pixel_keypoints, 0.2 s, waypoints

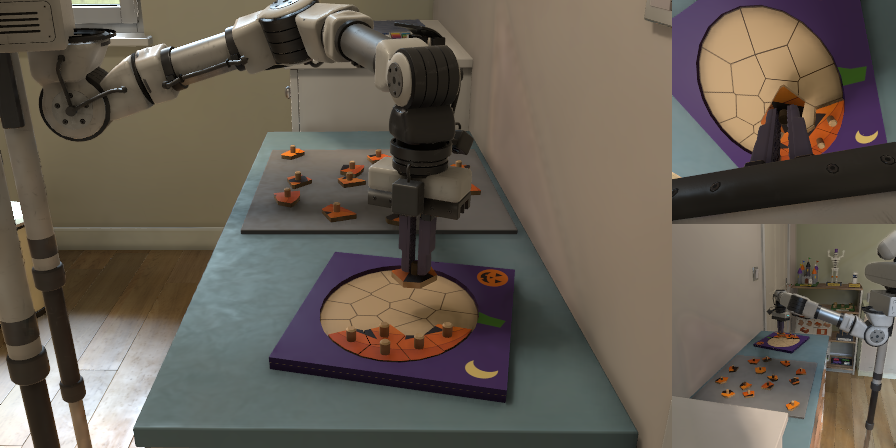R 97 46 854, 1 92 39, 88 17 -43, 10. Base. Camera 1229, -1 -92 -38

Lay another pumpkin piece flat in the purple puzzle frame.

R582448471571588468587591476 B499500500
